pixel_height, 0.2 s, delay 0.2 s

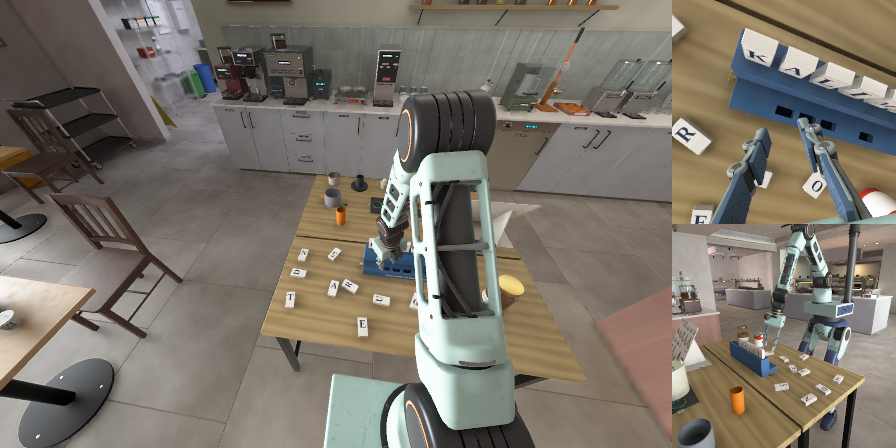R 194 703 496, 14 96 22, 88 -23 41, 39. Base. Camera 822, 0 71 70, 100 0 0

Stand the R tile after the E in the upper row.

R372265101471484486500 B500500500
